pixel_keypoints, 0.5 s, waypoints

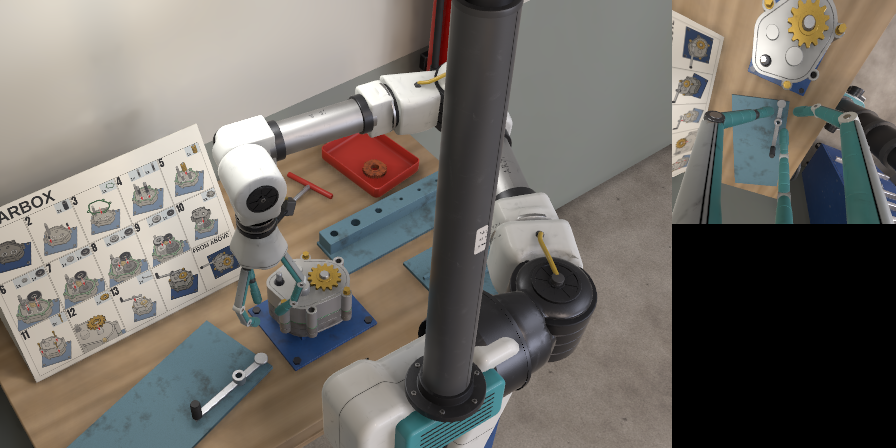R -116 138 1495, 0 67 74, 49 65 -59, 34, tips 0 -24 199, 20 11 199, -20 12 199. Base. Camera 1342, 1 -68 -74

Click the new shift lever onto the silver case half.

R397631515398682512406713515t500504500i497498499m504498499 B500500500
